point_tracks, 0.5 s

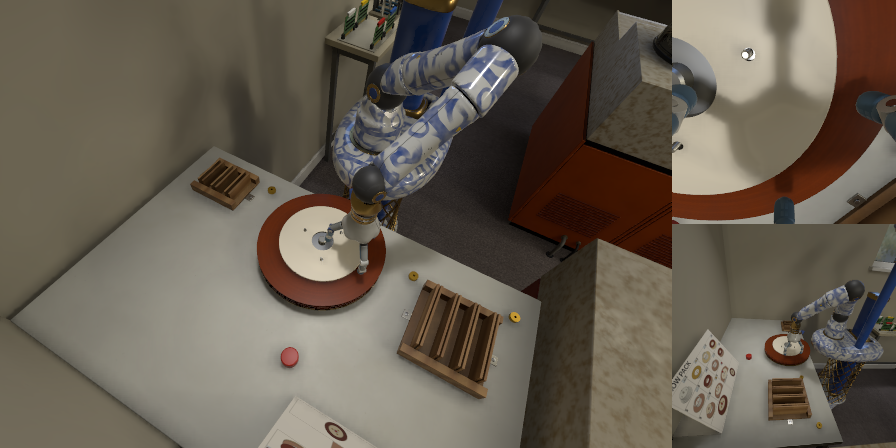R 51 61 832, -7 55 83, 94 32 -13, 121, tips 0 -75 146, 56 32 147, -56 33 147. Base. Camera 810, 8 -56 -82
0: (360.7, 220.8, 0.732)
1: (329.4, 237.6, 0.841)
2: (380.1, 255.3, 0.822)
3: (0.000, -0.075, 0.146)
4: (0.056, 0.032, 0.147)
5: (-0.056, 0.033, 0.147)
base: (0.000, 0.000, 0.000)

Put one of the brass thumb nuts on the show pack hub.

0: (363.3, 211.7, 0.702)
1: (331.6, 230.7, 0.811)
2: (382.0, 248.0, 0.793)
3: (0.000, -0.066, 0.147)
4: (0.057, 0.032, 0.146)
5: (-0.057, 0.033, 0.146)
